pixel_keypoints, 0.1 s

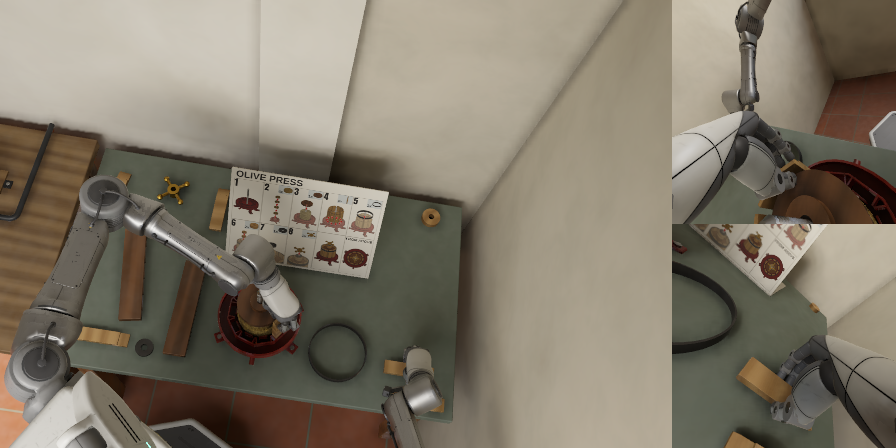R 199 399 1785, -4 43 90, 13 -89 44, 30, tips 15 27 134, 25 73 135, 7 73 135, -11 44 70. L -141 238 1618, -10 42 90, -70 -67 24, 14, tips 16 -34 134, 26 -64 136, 7 -65 136, -12 -47 61. Base. Camera 1769, 11 -42 -90

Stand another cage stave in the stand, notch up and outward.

R578698500570724502572705498t504533489i498484495m499484494r500500497 L444619500436630501450652499t498510500i500489500m500489499r501503506
